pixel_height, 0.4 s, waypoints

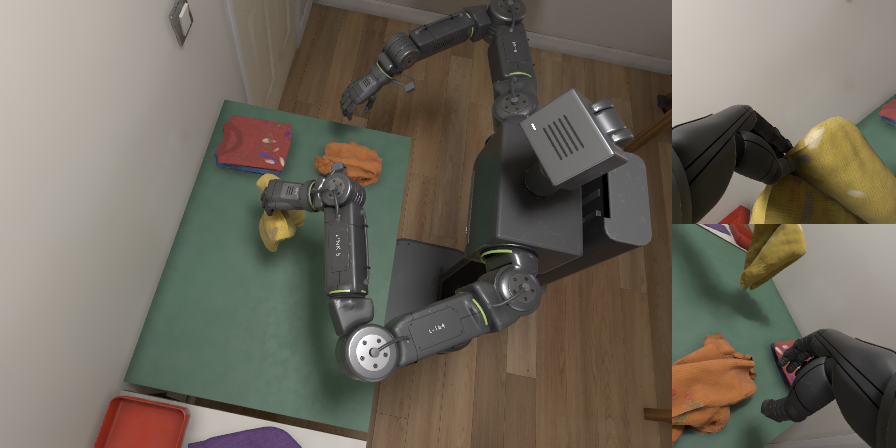R 126 952 699, -8 100 -5, -87 -9 -48, 44, tips 13 11 104, 18 67 105, 3 67 105, -10 68 102, -23 70 91. L -83 842 375, -33 94 6, 92 34 -19, 0, tips 12 -31 104, 18 -44 106, 3 -42 107, -11 -38 103, -23 -40 92. Base. Camera 1155, 6 93 36, 100 -7 0

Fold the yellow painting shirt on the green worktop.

R357112203500500500501t500499500i500500500m500500500r500500500l500501500 L272201312500500500500t506465480i498523488m502514492r500500500l500499500 B500478499
